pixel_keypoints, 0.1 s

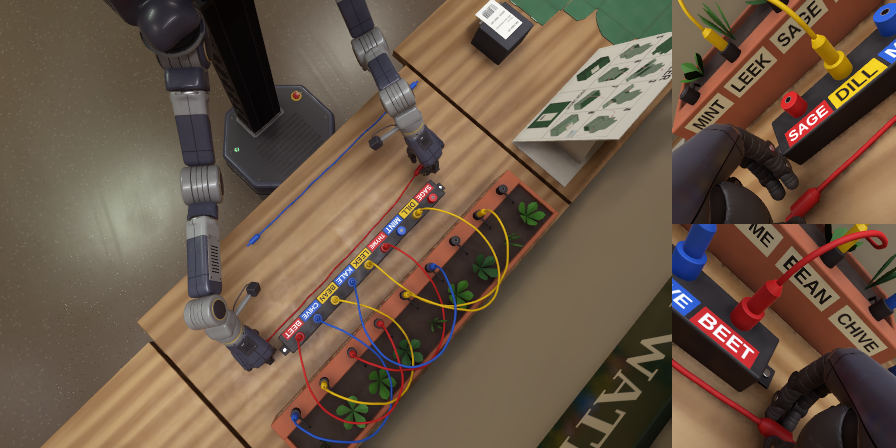R -184 309 1021, -4 30 95, 73 66 -18, 9, tips 15 34 124, 24 57 126, 6 58 125, -10 43 56, -22 42 51. L 226 -163 1102, 8 17 98, -71 -68 17, 21, tips 15 -30 125, 23 -67 126, 6 -65 126, -10 -41 64, -22 -40 57. Base. Camera 1932, 2 -20 -98

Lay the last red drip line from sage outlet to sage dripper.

R419680500424677500430685501t502519493i498489496m500491496r500500500l500500500 L590380473579398476588411477t500501500i500502500m500500500r500500501l500500502 B500500500
